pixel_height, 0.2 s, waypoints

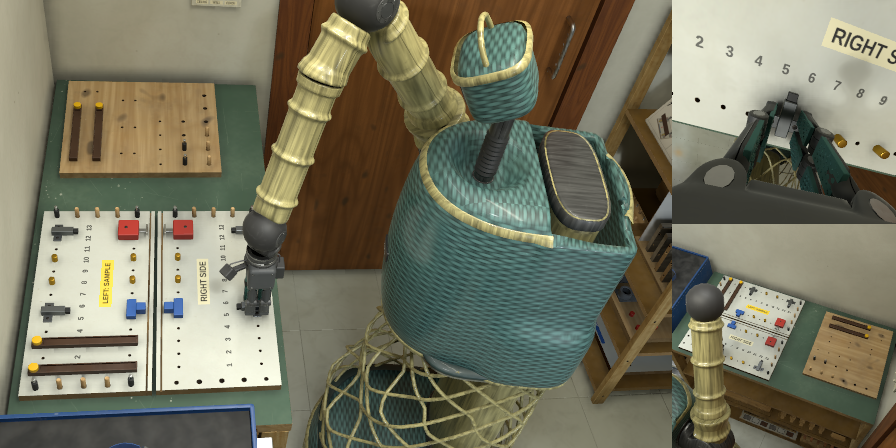R 25 1429 1109, 0 100 0, -14 0 99, 29. Base. Camera 1472, 10 72 69, 99 -14 0

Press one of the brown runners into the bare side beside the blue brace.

R256295058500500500500 B500500500
